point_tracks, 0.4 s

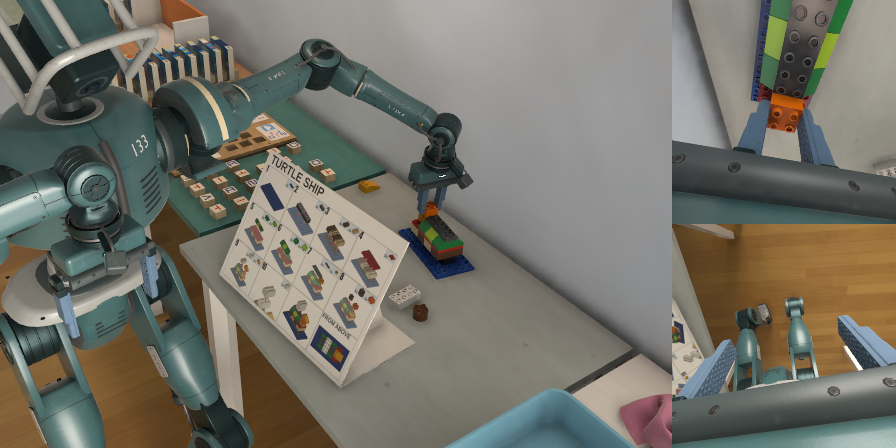R -306 113 1032, -1 82 57, -73 38 -57, 110. L 213 -41 1715, -7 73 68, -93 20 -32, 31. Base. Camera 1795, 1 -82 -57
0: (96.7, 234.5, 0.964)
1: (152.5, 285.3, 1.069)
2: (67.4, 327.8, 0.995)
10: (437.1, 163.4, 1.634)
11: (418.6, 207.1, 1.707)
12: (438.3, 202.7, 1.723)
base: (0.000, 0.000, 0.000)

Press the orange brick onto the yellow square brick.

0: (96.6, 234.4, 0.964)
1: (152.5, 285.2, 1.069)
2: (67.4, 327.7, 0.995)
10: (436.7, 167.1, 1.639)
11: (420.8, 209.8, 1.714)
12: (435.5, 206.5, 1.726)
